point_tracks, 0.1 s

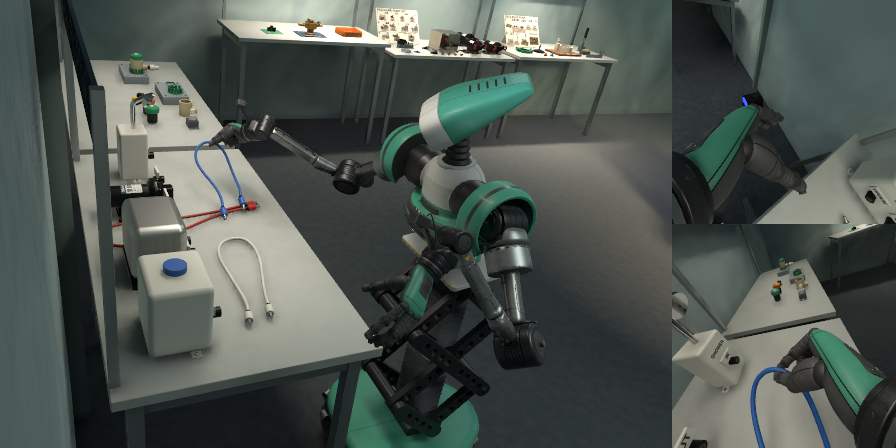R -420 -278 2013, -86 49 13, -15 -49 86, 0, tips 16 37 125, 16 53 126, 6 45 63, -10 43 56, -22 41 51. L 66 171 1166, -86 39 33, -4 -70 72, 96, tips 15 12 123, 21 -106 124, 4 -106 125, -13 -107 122, -28 -104 102. Base. Camera 918, 13 -87 -47
0: (241.5, 123.4, 1.998)
1: (211.7, 142.5, 2.005)
2: (211.9, 140.3, 2.022)
3: (0.016, 0.037, 0.125)
4: (0.016, 0.053, 0.126)
5: (0.006, 0.045, 0.063)
6: (-0.010, 0.043, 0.056)
7: (-0.022, 0.041, 0.051)
10: (423.7, 288.4, 1.126)
11: (366.0, 287.2, 1.207)
12: (370.8, 334.3, 1.124)
13: (0.015, 0.012, 0.123)
14: (0.021, -0.106, 0.124)
15: (0.004, -0.106, 0.125)
16: (-0.013, -0.107, 0.122)
17: (-0.028, -0.104, 0.102)
base: (0.000, 0.000, 0.000)

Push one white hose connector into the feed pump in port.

0: (239.8, 126.1, 2.039)
1: (211.3, 145.2, 2.054)
2: (212.0, 143.0, 2.071)
3: (0.017, 0.059, 0.118)
4: (0.020, 0.032, 0.117)
7: (-0.021, 0.041, 0.051)
10: (423.8, 288.5, 1.126)
11: (366.1, 287.2, 1.207)
12: (370.9, 334.4, 1.124)
